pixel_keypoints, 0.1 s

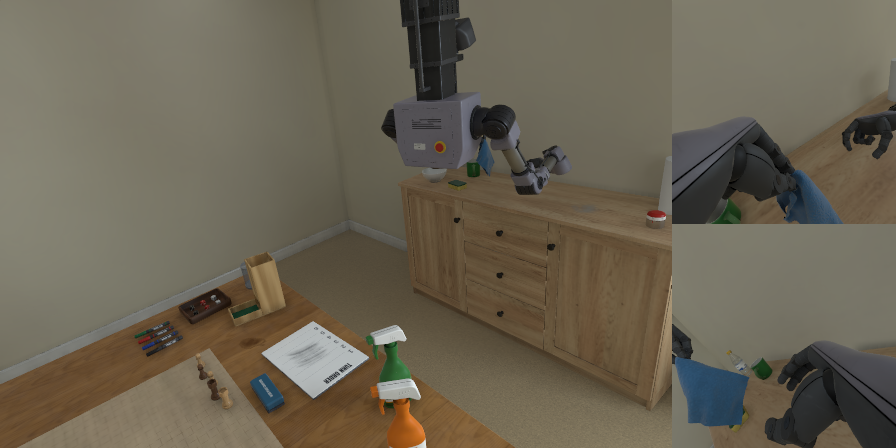R 943 -286 2153, -72 19 67, 56 -41 72, 45, tips 15 17 124, 23 77 125, 5 77 125, -11 40 66, -27 38 60. L 773 -446 2243, 39 91 14, -87 41 -28, 0, tips 14 -38 125, 21 -50 126, 5 -49 126, -12 -43 56, -28 -40 51. Base. Camera 1737, -16 -91 -39

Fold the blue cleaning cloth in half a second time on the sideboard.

R709404500683417500686411500t500500500i500499500m500500500r500500500l500500499 L638339495644372499647370498t505463482i498519491m500519488r500501500l500500500 B500500500
